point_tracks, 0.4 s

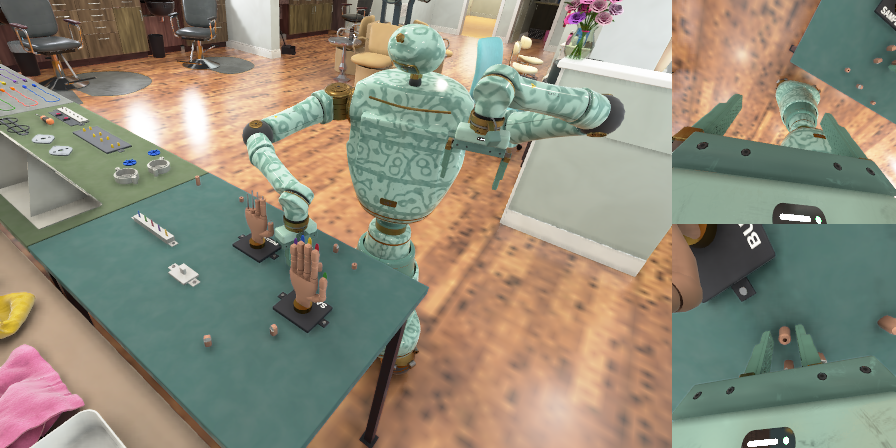R -118 102 1095, -7 81 58, 78 -32 54, 32. L 318 -110 895, -7 81 58, -93 -27 27, 110. Base. Camera 749, 7 -81 -58
0: (295.1, 224.8, 1.025)
1: (287.1, 261.3, 1.081)
2: (302.1, 254.8, 1.109)
10: (483.1, 128.5, 0.825)
11: (440.9, 170.5, 0.912)
12: (496.6, 183.3, 0.877)
base: (0.000, 0.000, 0.000)

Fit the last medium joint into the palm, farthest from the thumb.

0: (295.2, 224.4, 1.024)
1: (290.2, 259.8, 1.085)
2: (299.4, 255.8, 1.103)
